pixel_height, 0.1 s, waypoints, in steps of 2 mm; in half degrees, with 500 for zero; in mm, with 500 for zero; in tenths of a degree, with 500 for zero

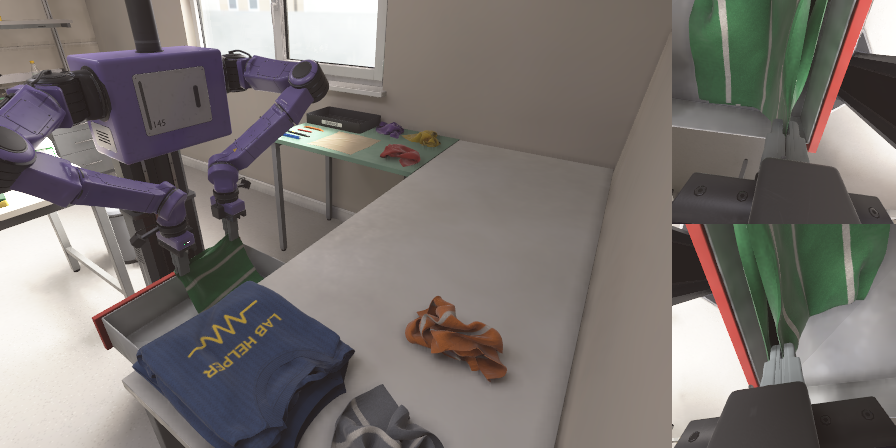R -411 614 808, -4 100 3, 81 5 -58, 3. L -310 594 950, -4 100 3, -81 -4 58, 5. Base. Camera 1416, 0 50 86, 100 0 0

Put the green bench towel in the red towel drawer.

R180269398500500500498 L230235408501500501496 B500500500
